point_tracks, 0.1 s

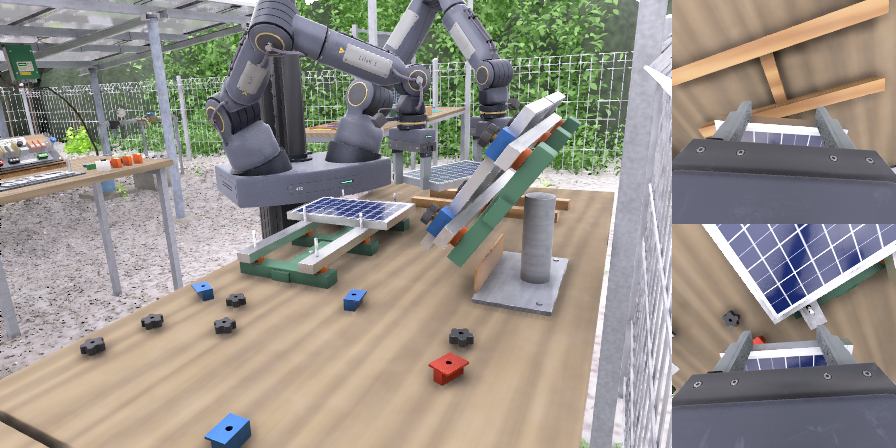R 173 -97 1144, 3 96 27, -54 -21 82, 80. L 400 -152 1279, 7 95 31, 54 22 -81, 80. Base. Camera 362, -5 -96 -29
0: (410.5, 127.7, 1.112)
1: (425.1, 183.8, 1.103)
2: (396.3, 177.7, 1.185)
10: (492.0, 116.3, 1.242)
11: (506.7, 166.3, 1.238)
12: (475.8, 161.4, 1.320)
base: (0.000, 0.000, 0.000)

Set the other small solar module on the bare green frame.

0: (394.9, 127.6, 1.104)
1: (408.1, 184.3, 1.095)
2: (384.4, 177.2, 1.182)
10: (482.5, 118.5, 1.204)
11: (495.3, 170.4, 1.196)
12: (467.5, 164.7, 1.282)
